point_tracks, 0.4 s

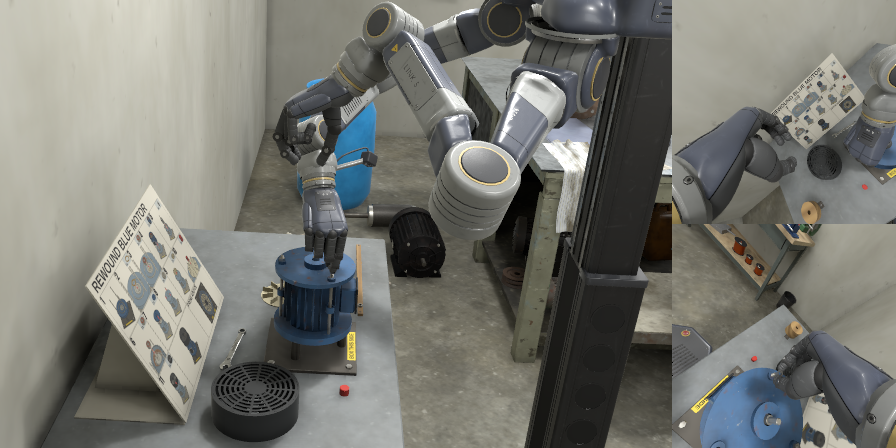R -9 73 1425, -5 90 43, 24 43 -87, 0, tips 16 36 124, 17 58 125, 6 44 67, -10 42 59, -22 41 54. L -43 -106 1216, -8 90 42, 98 15 -14, 26, tips 15 -27 124, 24 -67 125, 7 -67 125, -10 -40 66, -21 -39 59. Base. Camera 898, 5 -90 -43
0: (333.3, 203.0, 1.374)
1: (328.7, 260.4, 1.434)
2: (331.2, 265.6, 1.416)
3: (0.016, 0.036, 0.124)
4: (0.017, 0.058, 0.125)
5: (0.006, 0.044, 0.067)
6: (-0.010, 0.042, 0.059)
7: (-0.022, 0.041, 0.054)
10: (312.3, 79.3, 1.165)
11: (321.8, 156.8, 1.212)
12: (293.2, 152.9, 1.219)
13: (0.015, -0.027, 0.124)
14: (0.024, -0.067, 0.125)
15: (0.007, -0.067, 0.125)
16: (-0.010, -0.040, 0.066)
17: (-0.021, -0.039, 0.059)
base: (0.000, 0.000, 0.000)

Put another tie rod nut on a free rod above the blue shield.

0: (334.0, 205.8, 1.376)
1: (329.4, 262.9, 1.437)
2: (332.0, 268.1, 1.419)
3: (0.016, 0.040, 0.123)
4: (0.017, 0.054, 0.124)
10: (312.5, 79.2, 1.165)
11: (322.1, 156.7, 1.213)
12: (293.2, 152.7, 1.219)
